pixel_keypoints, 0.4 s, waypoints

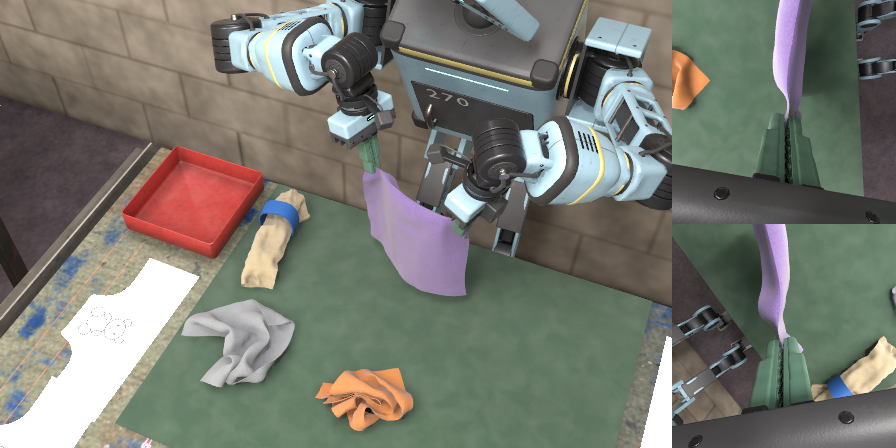R 63 -106 1462, 20 76 62, -72 54 -43, 2. L 208 3 1364, -12 52 85, 72 -55 44, 2. Base. Camera 2158, -3 -66 -75

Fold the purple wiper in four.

R538308517551391514543396517 L640441505627497504619504507 B500500500
